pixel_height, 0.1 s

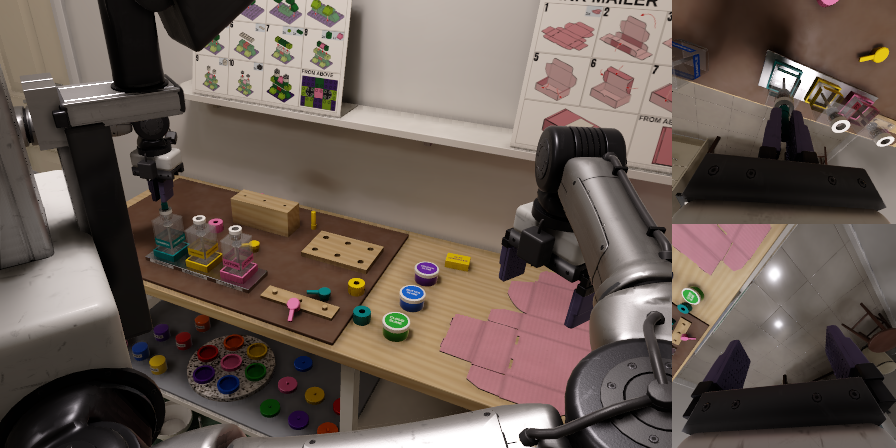R 261 401 528, 0 100 0, 50 0 -87, 94. L -381 547 1062, 0 100 0, 97 0 -25, 11. Base. Camera 728, 0 51 86, 100 -1 0

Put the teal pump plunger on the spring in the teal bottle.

R544289327 L162195174500500500490 B500500500
